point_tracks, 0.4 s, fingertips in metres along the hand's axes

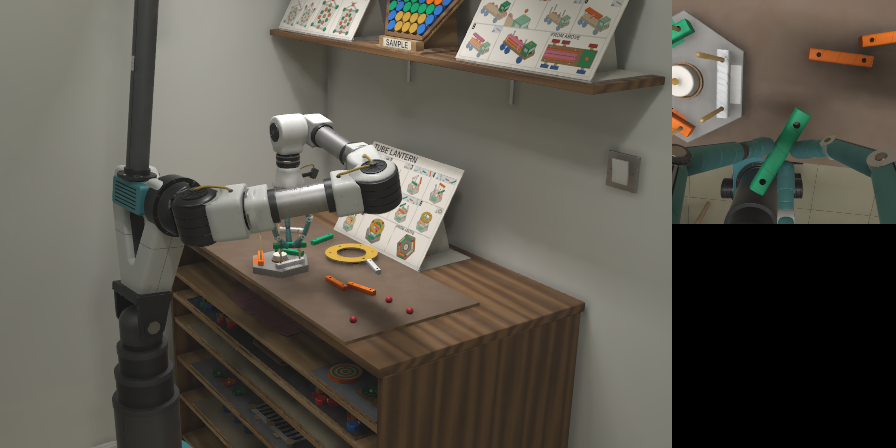R -117 49 2180, 0 95 31, 17 31 -94, 14, tips 0 -16 199, 10 7 198, -9 8 199. Base. Camera 863, 0 -95 -32
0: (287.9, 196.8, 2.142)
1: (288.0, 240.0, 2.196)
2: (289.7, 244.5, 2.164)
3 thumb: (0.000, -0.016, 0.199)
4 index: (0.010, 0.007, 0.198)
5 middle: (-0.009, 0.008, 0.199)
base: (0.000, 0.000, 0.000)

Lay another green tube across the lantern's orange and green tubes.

0: (274.6, 176.7, 2.239)
1: (274.3, 219.3, 2.286)
2: (277.2, 221.5, 2.268)
3 thumb: (0.000, -0.010, 0.198)
4 index: (0.007, 0.004, 0.197)
5 middle: (-0.007, 0.004, 0.197)
